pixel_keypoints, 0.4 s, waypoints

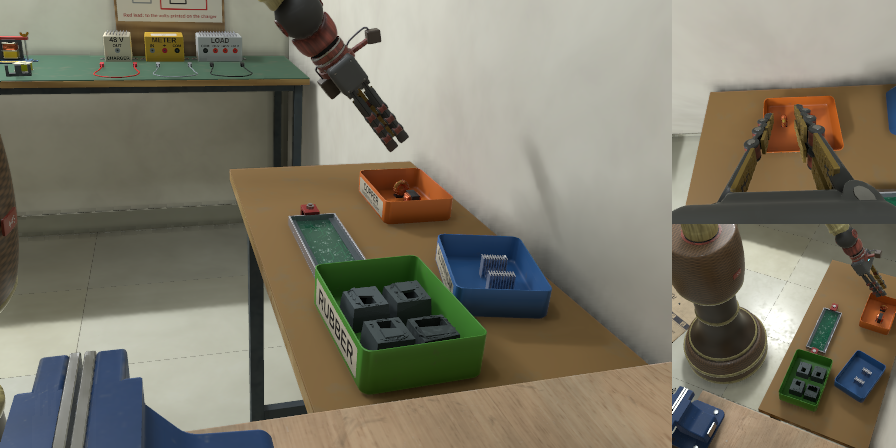R 101 -171 1204, 59 66 46, 26 39 -88, 34. Camera 451, 4 -92 -40

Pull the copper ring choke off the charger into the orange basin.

R507256481536324495552340468
